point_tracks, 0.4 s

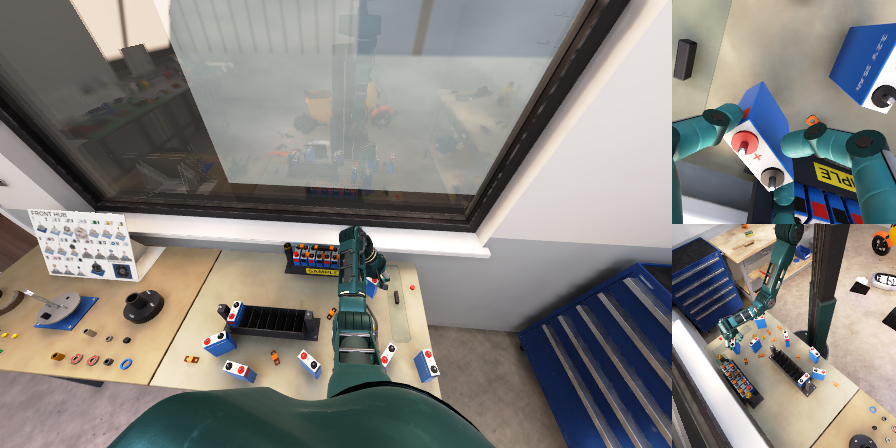R 113 214 828, -2 70 71, -98 -14 11, 49, tips 0 -45 152, 6 3 141, -40 23 152. Base. Head 34 46. Camera 1731, 0 -70 -72
0: (370.0, 262.3, 0.743)
1: (375.1, 282.5, 0.825)
2: (356.4, 279.4, 0.832)
3: (0.000, -0.045, 0.152)
4: (0.006, 0.003, 0.141)
5: (-0.040, 0.023, 0.152)
base: (0.000, 0.000, 0.000)
head: (0.599, 0.801)

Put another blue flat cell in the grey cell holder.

0: (342.8, 259.6, 0.715)
1: (345.9, 278.9, 0.804)
2: (331.6, 282.2, 0.788)
3: (0.000, -0.013, 0.142)
5: (0.000, 0.000, 0.135)
base: (0.000, 0.000, -0.001)
